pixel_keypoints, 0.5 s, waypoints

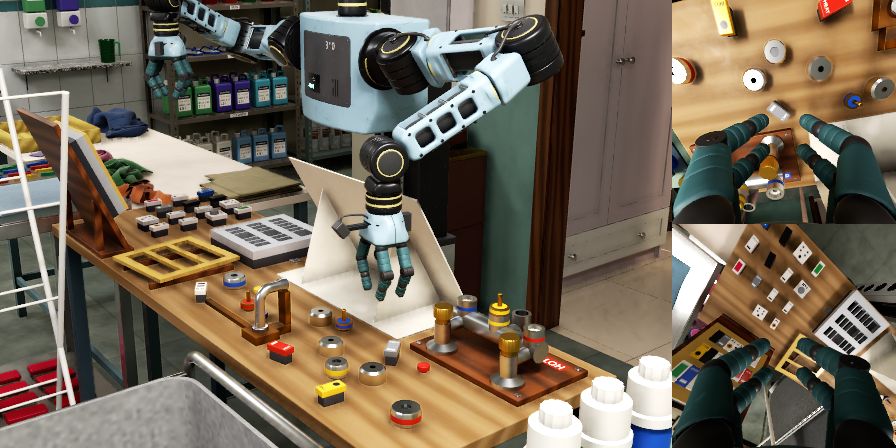R -398 -318 2071, 1 95 31, 97 7 -25, 27, tips 19 -22 131, 19 22 131, -19 22 131, -19 -22 131. L 80 104 1454, 2 95 31, -41 -28 87, 31, tips 19 24 131, 19 -23 131, -19 -24 131, -19 23 131. Base. Camera 684, -1 -95 -31

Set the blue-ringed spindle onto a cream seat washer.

R331226500326301500344302500t500500500i500500500m500500500r500500500 L503509571505597567501611570t500500500i500500500m500499500r500500500 B500500500
